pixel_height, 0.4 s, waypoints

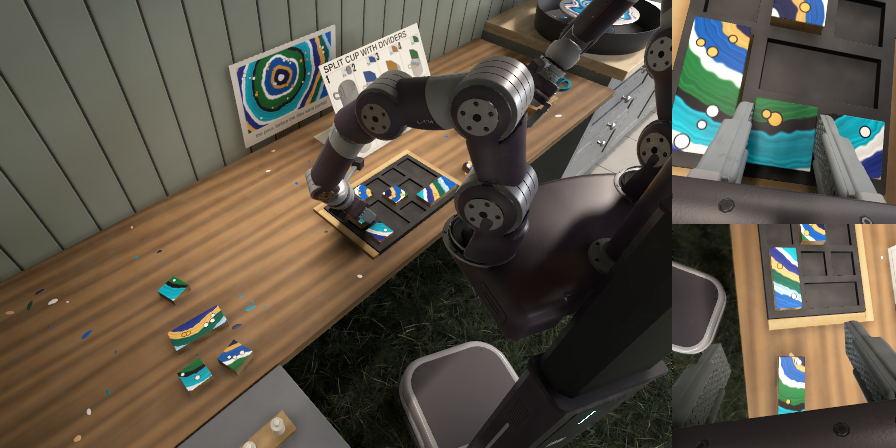R 419 607 911, -53 84 -15, -68 -31 67, 94. L 59 791 765, 43 81 40, 67 1 -74, 50. Base. Camera 844, -1 74 67, 100 1 0

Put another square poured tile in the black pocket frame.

R505116237 L361213042499500500490 B500500500
